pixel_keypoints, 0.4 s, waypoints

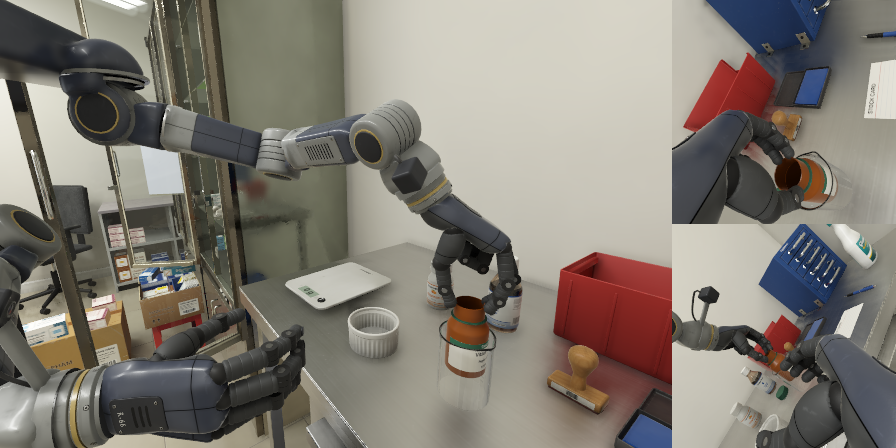R -79 111 330, 53 -23 81, 84 11 -52, 70, tips 15 4 124, 21 89 125, 4 89 125, -12 90 121, -28 92 108. L 173 97 399, 2 96 27, -98 -3 19, 31, tips 16 -24 124, 23 -69 125, 6 -71 125, -10 -43 56, -22 -42 51. Camera 344, -3 -97 -25

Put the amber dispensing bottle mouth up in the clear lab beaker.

R310774498397637502460675495t500500500i500500500m500500500r500500500l500500500 L638519524615646518645650525t501488498i499506498m500504499r500500500l500500500
